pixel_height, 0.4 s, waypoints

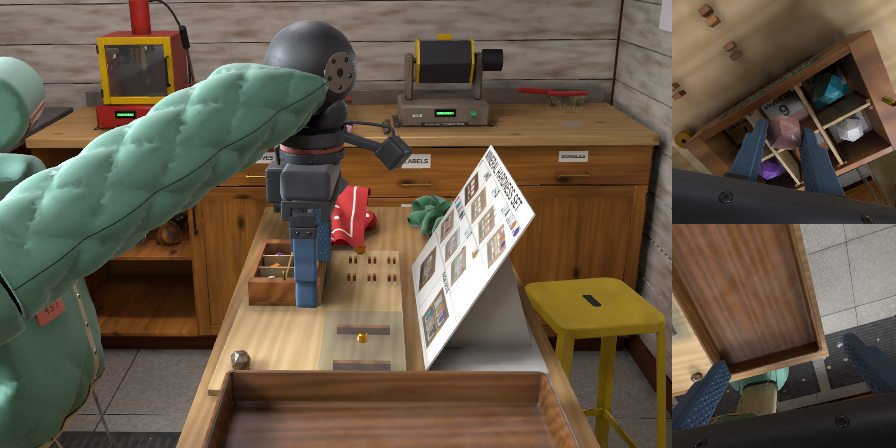R -26 313 735, 0 100 0, -10 0 -100, 110. L -68 536 1390, 0 100 0, -74 0 -67, 31. Camera 628, 0 34 94, 100 1 0

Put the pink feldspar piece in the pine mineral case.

R314269315500500500500 L303248081500500500469
